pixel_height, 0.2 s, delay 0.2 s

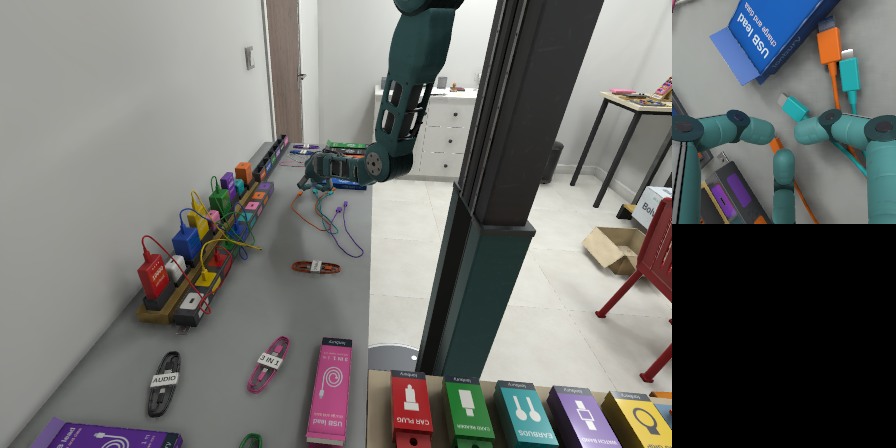R -76 546 1140, -22 83 52, 8 54 -84, 20, tips 0 -18 137, 16 9 136, -16 9 136. Base. Camera 580, 1 53 85, 100 -1 0

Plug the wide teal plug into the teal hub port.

R310185033504503512501t500500500i500500500m500500500 B500500500
